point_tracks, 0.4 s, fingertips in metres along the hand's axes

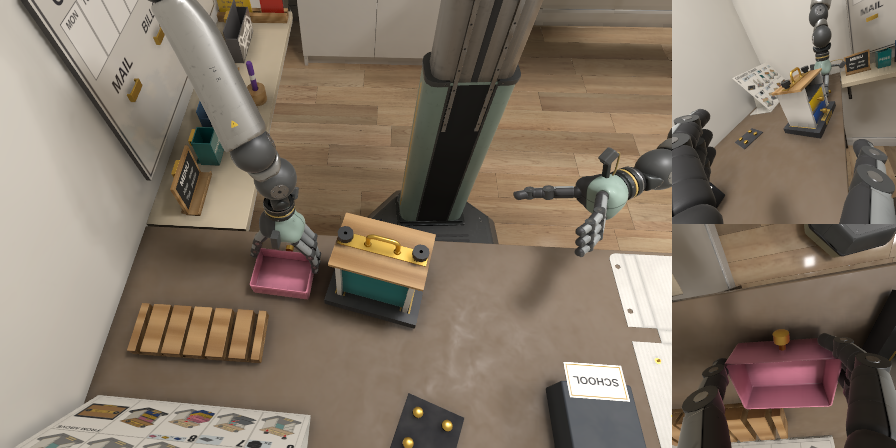R -109 70 942, 0 65 76, 99 12 -10, 122, tips 0 -73 146, 23 47 148, 0 67 146, -23 67 146. L 393 -13 792, -92 38 -5, -25 -51 82, 126, tips 0 88 138, 23 -86 139, 0 -86 139, -23 -86 140. Base. Camera 1661, -3 -51 -86
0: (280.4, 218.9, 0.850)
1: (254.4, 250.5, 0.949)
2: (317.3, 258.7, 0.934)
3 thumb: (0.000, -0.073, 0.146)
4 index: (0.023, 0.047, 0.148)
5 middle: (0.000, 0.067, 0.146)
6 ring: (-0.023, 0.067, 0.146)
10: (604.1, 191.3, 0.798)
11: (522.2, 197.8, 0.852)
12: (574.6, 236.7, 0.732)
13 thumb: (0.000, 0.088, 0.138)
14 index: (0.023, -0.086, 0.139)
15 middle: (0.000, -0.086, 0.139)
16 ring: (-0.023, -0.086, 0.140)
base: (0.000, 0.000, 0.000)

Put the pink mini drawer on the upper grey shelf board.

0: (279.6, 210.7, 0.828)
1: (256.7, 244.5, 0.926)
2: (314.3, 251.8, 0.912)
3 thumb: (0.000, -0.045, 0.152)
4 index: (0.023, 0.046, 0.148)
5 middle: (0.000, 0.046, 0.149)
6 ring: (-0.023, 0.047, 0.149)
10: (604.0, 191.5, 0.798)
11: (522.2, 198.0, 0.852)
12: (574.5, 237.0, 0.732)
13 thumb: (0.000, 0.087, 0.138)
16 ring: (-0.023, -0.086, 0.139)
